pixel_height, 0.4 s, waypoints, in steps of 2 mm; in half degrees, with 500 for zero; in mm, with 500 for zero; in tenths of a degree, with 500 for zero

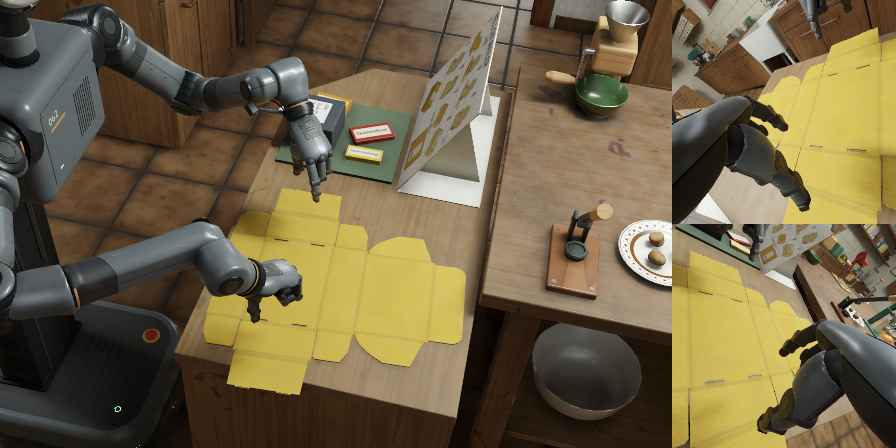R -58 1254 1018, 6 100 4, 77 -7 64, 53, tips 17 -1 124, 28 93 126, 6 44 75, -13 40 67. L -5 1253 1342, 5 100 -8, -53 9 84, 54, tips 17 1 123, 28 -95 125, 6 -44 75, -13 -40 66. Base. Camera 2179, 3 72 70, 100 -4 0

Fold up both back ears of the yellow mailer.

R308312460502466499476t500517484i499484483m500499499r500500500 L339183460497533499496t499508500i498520484m500500500r500500500 B500500500
